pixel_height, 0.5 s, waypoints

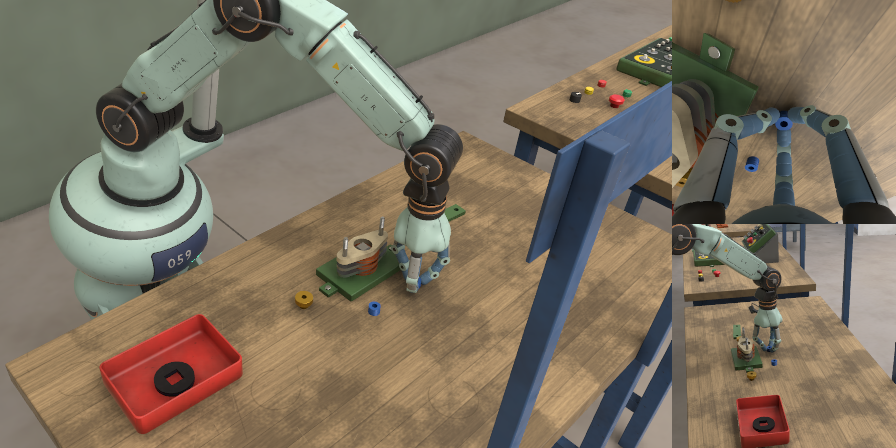R 174 775 850, 1 100 0, 68 -1 -74, 14, tips 0 -15 146, 13 7 146, -14 8 147. Base. Camera 791, 3 61 79, 100 -5 0

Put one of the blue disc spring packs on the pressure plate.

R416271031500500500486t500508496i489495494m511494494 B500500500
